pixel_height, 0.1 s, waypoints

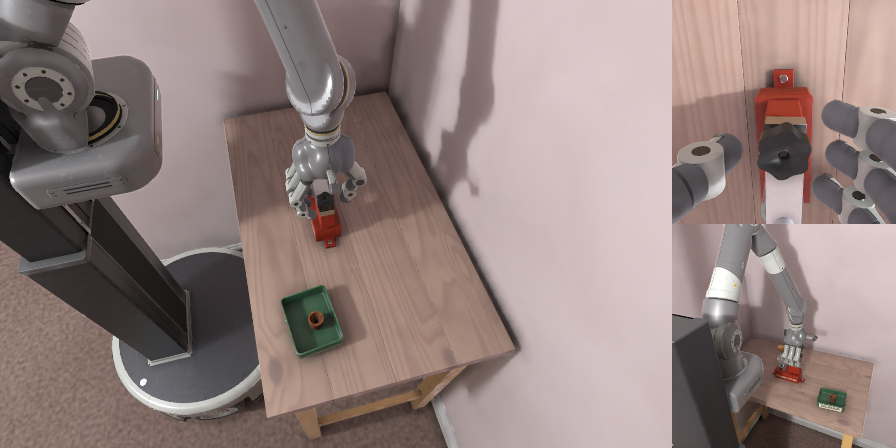R -23 657 503, 0 100 0, -98 0 -18, 59, tips 0 -42 176, 30 34 177, 0 41 178, -30 34 178. Camera 798, 0 83 55, 100 0 0

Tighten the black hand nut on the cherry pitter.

R318171221500500500492t500504500i500501500m500495500r500501500
